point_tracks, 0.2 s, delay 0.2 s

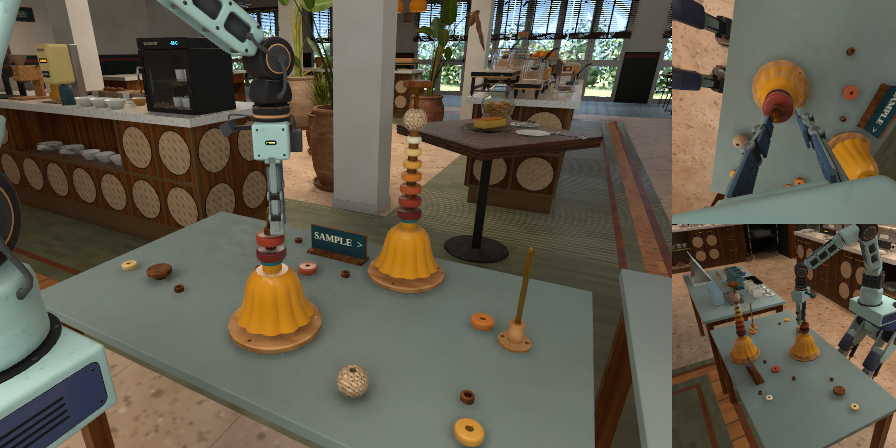R -109 -10 800, 0 93 38, -6 -38 92, 42. Base. Camera 524, 0 -93 -38
0: (273.1, 154.4, 0.755)
1: (275.9, 223.7, 0.771)
2: (277.9, 211.7, 0.828)
base: (0.000, 0.000, 0.000)

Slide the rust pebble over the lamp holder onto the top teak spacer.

0: (301.4, 163.7, 0.840)
1: (298.5, 226.6, 0.853)
2: (304.3, 214.2, 0.917)
